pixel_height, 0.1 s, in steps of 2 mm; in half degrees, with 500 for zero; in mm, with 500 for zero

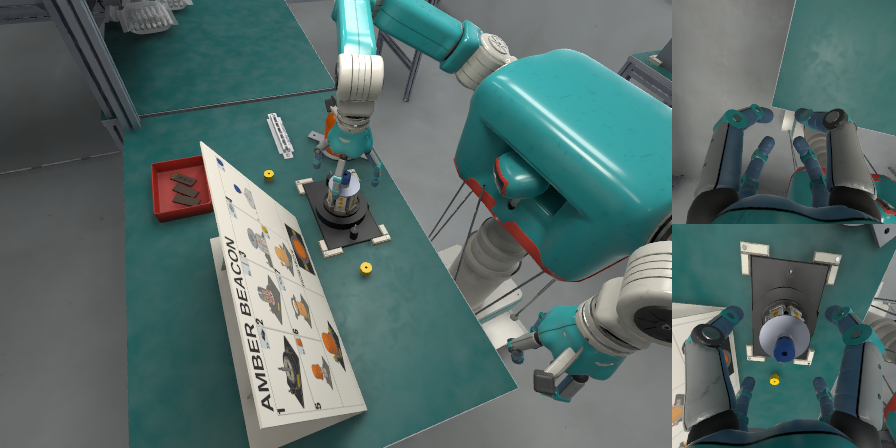R 58 517 511, 0 100 0, 94 0 -33, 111, tips 0 -62 124, 63 0 123, 0 62 123, -62 0 124. L 309 467 126, 1 100 0, -98 1 18, 36, tips 0 25 123, 25 0 123, 0 -25 123, -25 0 123. Camera 1398, 6 81 59, 100 -7 0

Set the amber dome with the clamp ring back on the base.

R346162451500497501501t500500500i500500500m500500500r500500500 L538360466500500500499i500500500m500500500r500500500
